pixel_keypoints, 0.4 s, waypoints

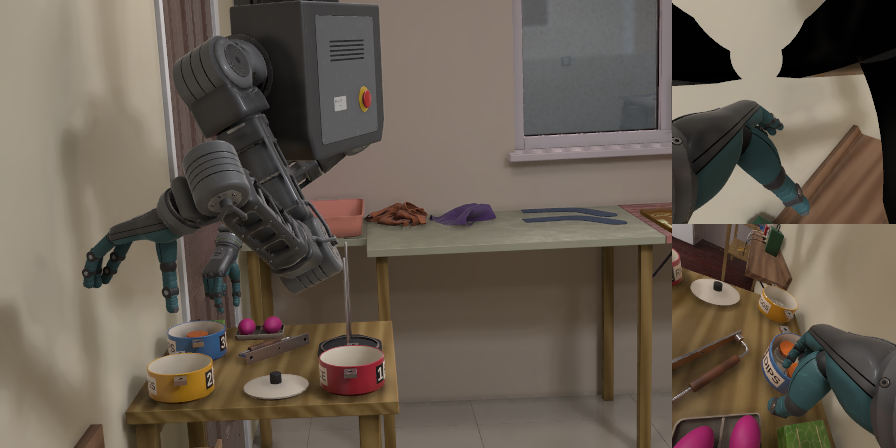R -253 189 2143, 14 98 11, -46 17 -87, 32, tips 15 14 124, 15 79 126, 6 43 74, -10 40 66. L -273 91 1251, -19 93 30, 89 30 -35, 96, tips 15 12 123, 21 -106 124, 4 -106 125, -12 -107 122. Base. Camera 671, -6 -98 -19

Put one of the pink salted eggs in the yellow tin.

R392539518406607521401615516t499499500i500500500m500500500r500500500 L312475500 B500500500
